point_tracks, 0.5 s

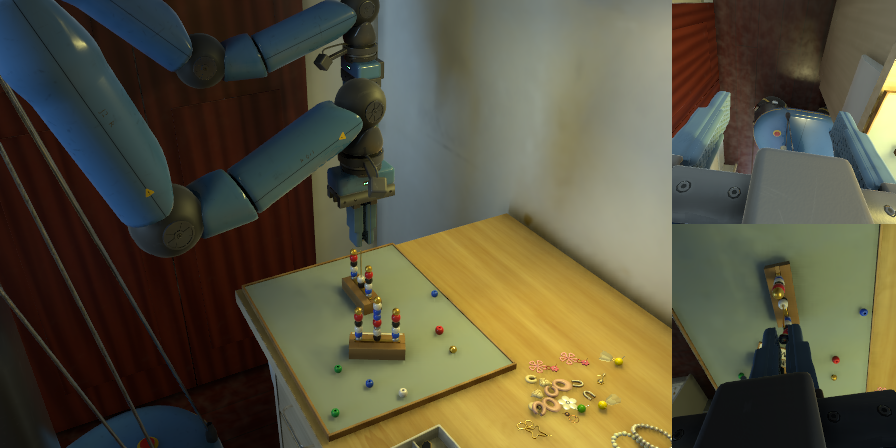R 41 19 1049, 3 86 51, 91 -23 34, 9. L 52 -223 1341, 3 86 51, 37 47 -80, 94. Base. Camera 695, -3 -86 -51
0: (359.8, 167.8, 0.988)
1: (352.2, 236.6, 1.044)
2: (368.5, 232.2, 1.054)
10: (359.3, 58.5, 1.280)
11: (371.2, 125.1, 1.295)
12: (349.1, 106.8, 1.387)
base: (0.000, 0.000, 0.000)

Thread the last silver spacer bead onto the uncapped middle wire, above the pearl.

0: (359.6, 178.4, 0.997)
1: (352.7, 245.9, 1.053)
2: (367.7, 241.8, 1.063)
